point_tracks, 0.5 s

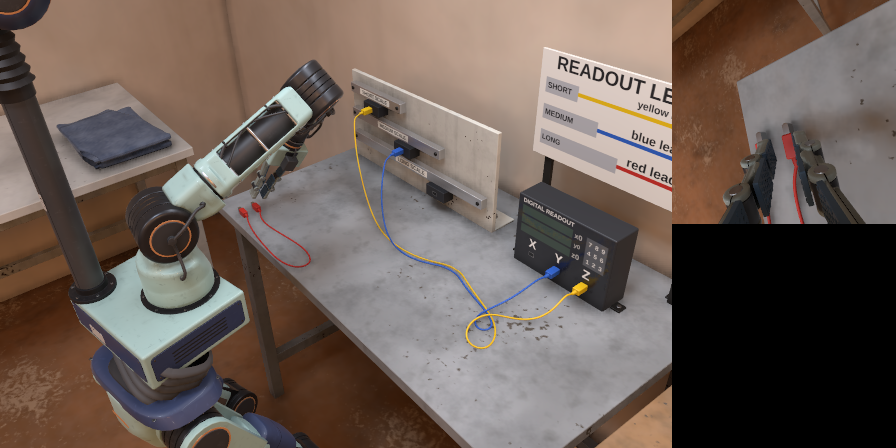R -202 -90 1682, -47 64 61, 79 -1 62, 20. Base. Camera 919, -8 -82 -56
0: (278.3, 158.1, 1.609)
1: (253.1, 189.3, 1.670)
2: (266.0, 189.7, 1.695)
base: (0.000, 0.000, 0.000)

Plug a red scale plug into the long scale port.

0: (277.7, 167.7, 1.625)
1: (252.9, 198.0, 1.687)
2: (265.8, 198.3, 1.711)
